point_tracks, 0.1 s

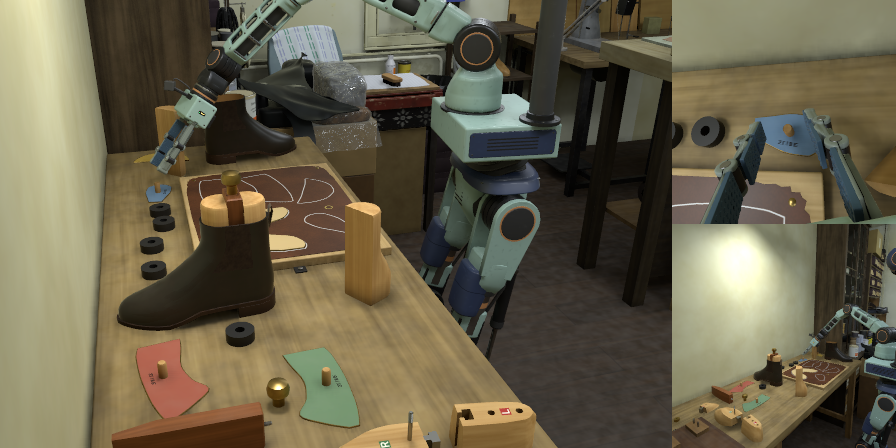R -427 -154 1698, -55 84 4, -49 -36 79, 48. Base. Camera 658, 0 -91 -42
0: (187.4, 119.0, 1.693)
1: (165.2, 164.3, 1.671)
2: (157.1, 156.3, 1.725)
base: (0.000, 0.000, 0.000)

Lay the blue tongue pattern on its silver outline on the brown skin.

0: (184.8, 129.4, 1.699)
1: (162.8, 174.8, 1.677)
2: (154.7, 166.3, 1.731)
